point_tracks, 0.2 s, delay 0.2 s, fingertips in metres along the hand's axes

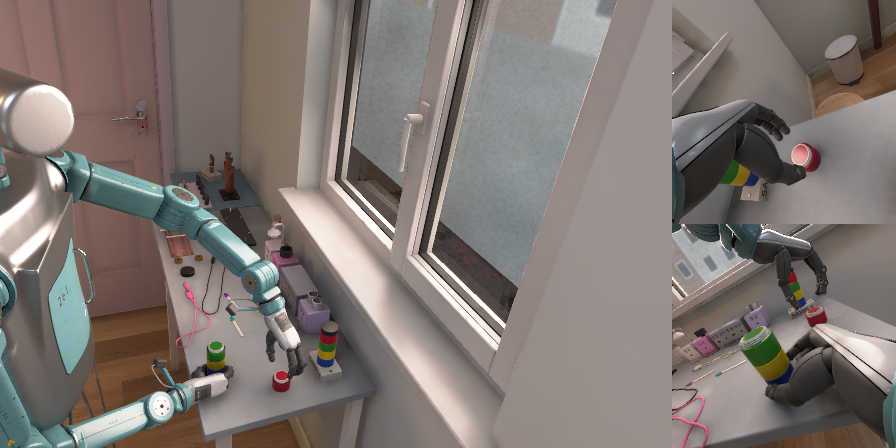R -300 360 1282, -9 -13 99, 99 7 10, 24, tips 14 20 124, 14 73 125, 6 45 63. L -130 340 1240, -10 87 48, -76 -38 52, 54, tips 15 -12 125, 24 -81 125, 6 -81 125. Base. Camera 980, 11 -87 -49
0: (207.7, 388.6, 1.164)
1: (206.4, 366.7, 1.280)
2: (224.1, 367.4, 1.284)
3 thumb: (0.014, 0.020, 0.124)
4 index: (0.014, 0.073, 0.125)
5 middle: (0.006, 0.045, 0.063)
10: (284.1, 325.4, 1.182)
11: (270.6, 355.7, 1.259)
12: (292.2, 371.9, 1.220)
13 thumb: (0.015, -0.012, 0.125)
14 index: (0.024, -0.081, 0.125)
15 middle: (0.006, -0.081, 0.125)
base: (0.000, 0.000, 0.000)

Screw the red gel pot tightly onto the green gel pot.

0: (207.7, 388.7, 1.164)
1: (209.4, 366.9, 1.281)
2: (221.2, 367.4, 1.284)
3 thumb: (0.015, 0.047, 0.116)
4 index: (0.019, 0.047, 0.117)
10: (284.0, 327.8, 1.185)
11: (270.5, 357.9, 1.262)
12: (292.1, 374.1, 1.223)
13 thumb: (0.015, -0.013, 0.125)
14 index: (0.024, -0.082, 0.125)
15 middle: (0.006, -0.082, 0.125)
